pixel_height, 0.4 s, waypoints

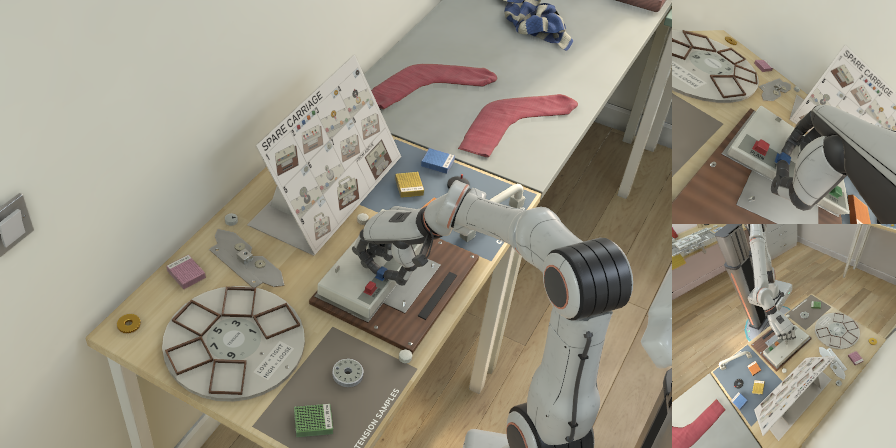R 115 1341 1226, -3 100 2, -82 -4 56, 2, tips 25 50 154, 26 82 156, 9 64 89, -15 60 80, -31 60 72. Base. Camera 1391, 1 70 72, 100 -1 0

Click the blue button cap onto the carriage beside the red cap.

R382274050500500500502t500499500i500501500m500500500r500499500l501499500 B500500500
